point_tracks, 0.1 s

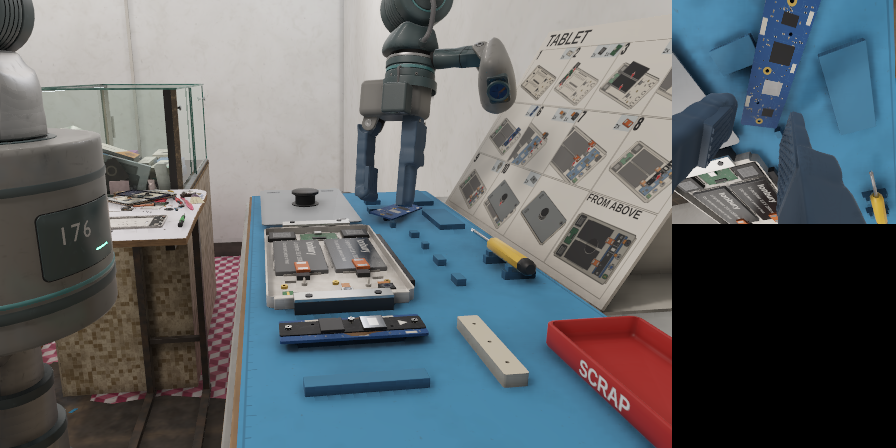R 82 -34 702, -8 100 -1, 86 7 -50, 38. Base. Camera 203, 0 -97 -26
0: (406.8, 102.0, 0.703)
1: (378.9, 195.0, 0.716)
2: (420.6, 196.9, 0.687)
base: (0.000, 0.000, 0.000)

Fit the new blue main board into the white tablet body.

0: (406.6, 103.6, 0.704)
1: (378.5, 196.4, 0.716)
2: (420.3, 198.3, 0.688)
